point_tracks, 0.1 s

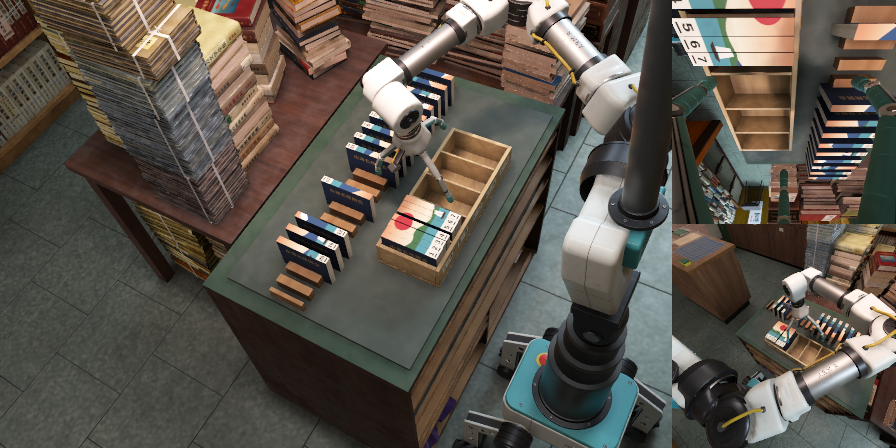R 212 -137 1582, 30 33 90, -50 -75 44, 175, tips 0 -110 191, 95 55 191, -94 54 192. Base. Camera 1397, -15 -56 -81
0: (413.9, 144.1, 1.474)
1: (446.6, 195.5, 1.540)
2: (401.2, 137.6, 1.625)
3: (0.000, -0.110, 0.191)
4: (0.095, 0.055, 0.191)
5: (-0.094, 0.054, 0.192)
base: (0.000, 0.000, 0.000)

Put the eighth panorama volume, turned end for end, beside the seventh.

0: (396.2, 123.4, 1.518)
1: (428.7, 174.2, 1.584)
2: (385.4, 118.7, 1.668)
3: (0.000, -0.110, 0.190)
4: (0.096, 0.056, 0.191)
5: (-0.094, 0.054, 0.191)
